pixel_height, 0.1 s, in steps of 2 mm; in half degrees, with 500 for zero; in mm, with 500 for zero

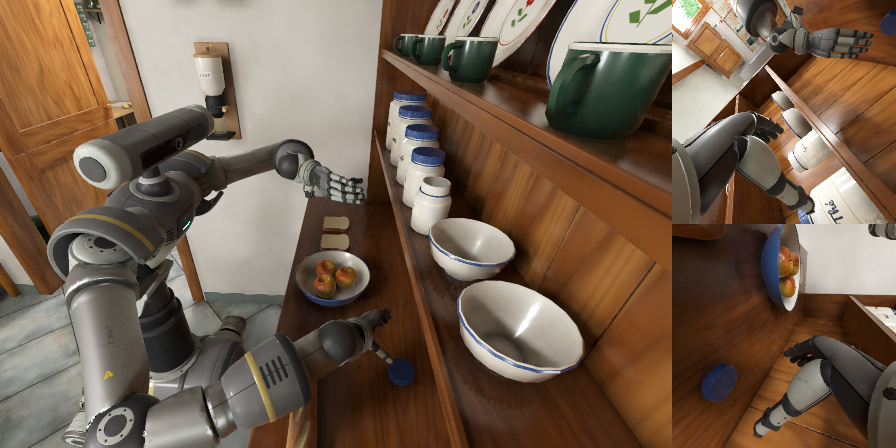R 123 580 440, 73 69 5, -7 0 100, 81, tips 12 -10 103, 18 89 104, 3 90 105, -11 91 102, -24 88 85. L 61 310 645, 100 0 -7, 7 0 100, 81, tips 12 11 103, 17 -88 104, 3 -89 105, -11 -90 102, -23 -88 85. Camera 1559, 1 53 85, 100 -2 0

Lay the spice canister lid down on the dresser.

done
